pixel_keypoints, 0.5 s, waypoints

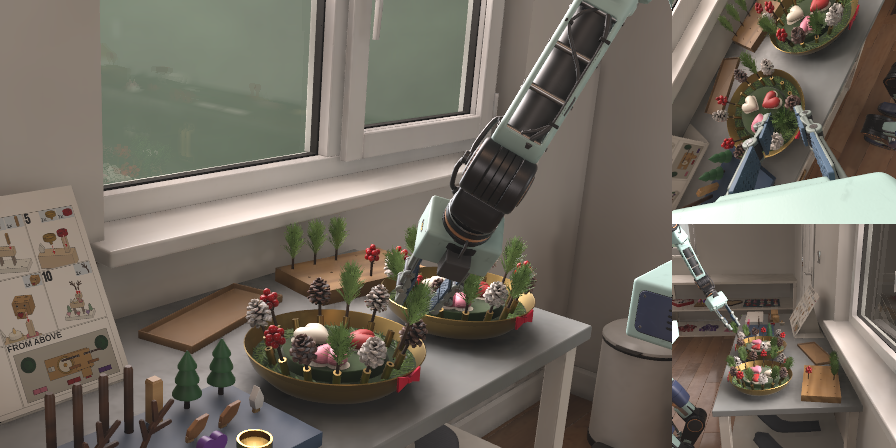R 118 97 1196, -23 54 81, 96 28 8, 37. Base. Camera 596, 6 -96 -28

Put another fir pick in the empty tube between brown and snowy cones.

R610552506562610505598626505 B500500500
